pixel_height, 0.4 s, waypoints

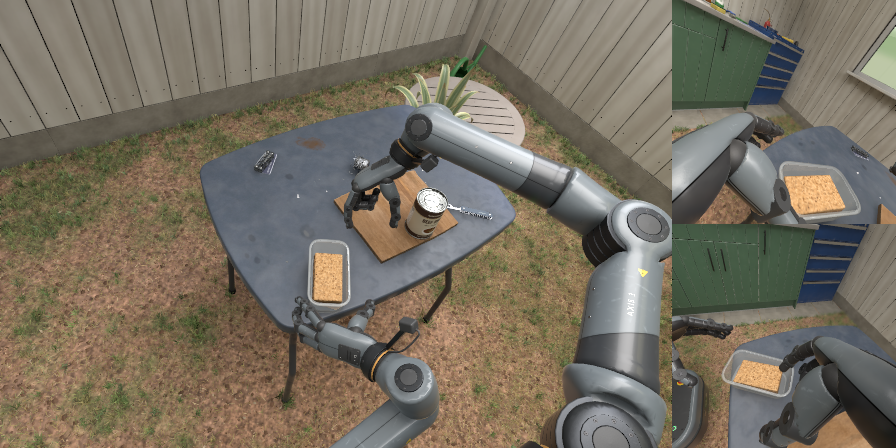R 161 662 507, 15 90 -41, -97 22 13, 48, tips 17 3 123, 28 90 125, 6 44 75, -13 40 66. L 94 730 349, -3 47 88, 99 -7 8, 96, tips 17 21 117, 30 -113 120, 6 -115 120, -19 -115 116. Camera 835, 11 80 59, 99 -13 0

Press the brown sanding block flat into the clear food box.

R370219172500500499501t500500500i500500500m500500500r500500500 L335309135501500500500t500500500i500497497m500500500r500500500
